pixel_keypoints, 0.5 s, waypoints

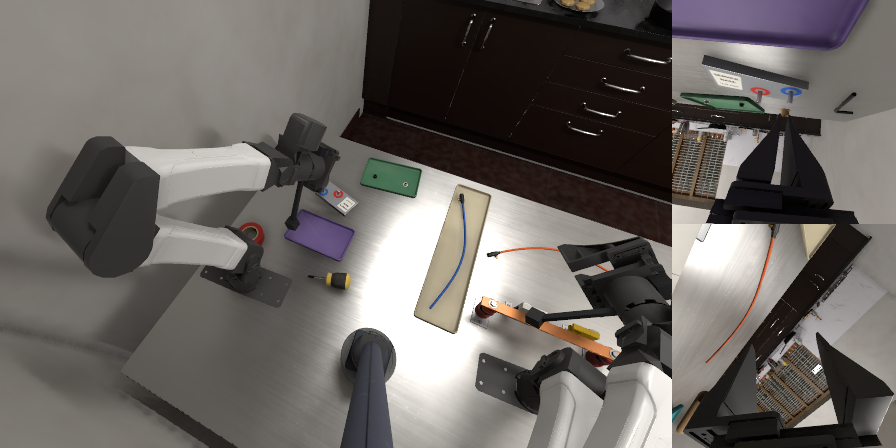R 436 75 558, 26 -51 82, -62 -74 -27, 75. L -30 -101 744, 40 -17 90, -82 -50 27, 8. Camera 630, 0 -52 -85

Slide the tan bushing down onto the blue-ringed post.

L463440503483436503490441506
